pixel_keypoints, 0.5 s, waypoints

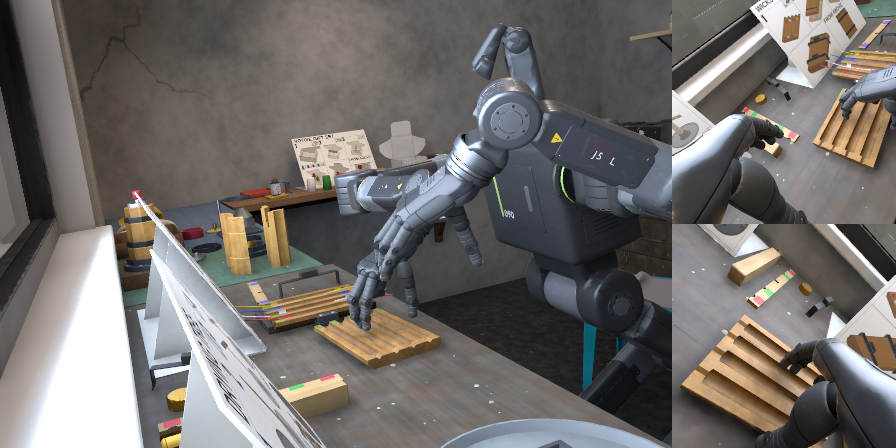R 88 156 1033, 7 99 15, -89 13 -44, 81, tips 15 -2 125, 24 94 126, 6 95 126, -10 40 67, -21 39 59. L 127 49 808, 16 89 42, 98 -8 -20, 96, tips 15 12 123, 21 -106 124, 4 -106 125, -13 -107 122, -28 -105 102. Base. Camera 390, -12 -98 -18

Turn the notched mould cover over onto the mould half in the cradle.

R548548503577641504525660502t500499499i500502499m501501499r500500500l500501500 L585429500638549500551558500t500499500i500500500m500500500r500500500l500500500 B500500500
